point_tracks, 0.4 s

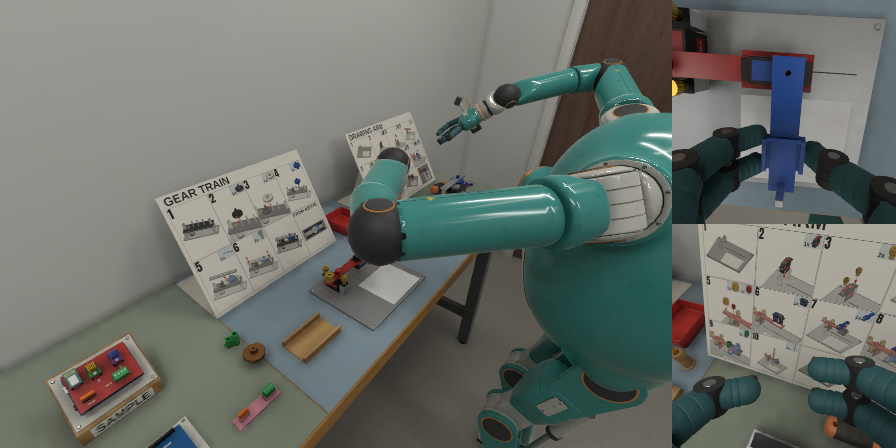R 346 -287 1164, -72 42 56, 33 -50 80, 30, tips 0 -24 129, 12 23 131, -12 23 131. L 113 75 856, -4 87 48, 64 -35 68, 24, tips 0 21 145, 12 -21 147, -12 -21 146. Base. Camera 589, -2 -86 -51
0: (470.0, 117.8, 1.097)
1: (436.2, 140.9, 1.144)
2: (437.6, 136.5, 1.184)
3: (0.000, -0.024, 0.129)
4: (0.012, 0.023, 0.131)
5: (-0.012, 0.023, 0.131)
10: (385.8, 210.0, 0.798)
11: (385.0, 249.4, 0.871)
12: (375.3, 256.5, 0.841)
13: (0.000, 0.021, 0.145)
14: (0.012, -0.021, 0.147)
15: (-0.012, -0.021, 0.146)
base: (0.000, 0.000, 0.000)

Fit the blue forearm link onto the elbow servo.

0: (469.9, 117.8, 1.097)
1: (436.2, 140.9, 1.144)
2: (437.6, 136.5, 1.184)
3: (0.000, -0.025, 0.130)
5: (-0.012, 0.023, 0.130)
10: (384.4, 209.6, 0.800)
11: (382.2, 250.1, 0.868)
12: (375.7, 254.9, 0.848)
13: (0.000, 0.000, 0.137)
14: (0.012, -0.003, 0.141)
15: (-0.012, -0.004, 0.140)
